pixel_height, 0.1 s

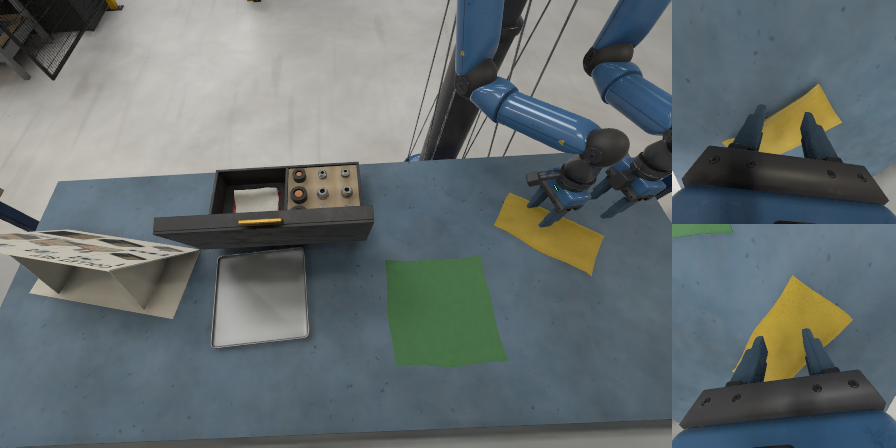R 500 704 385, -2 100 -9, -17 9 98, 50. L 661 703 406, -11 99 -12, 15 -10 -98, 50. Base. Camera 788, -3 89 46, 100 4 0

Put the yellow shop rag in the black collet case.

R542216081504483498503 L595203082502483500503 B500500500
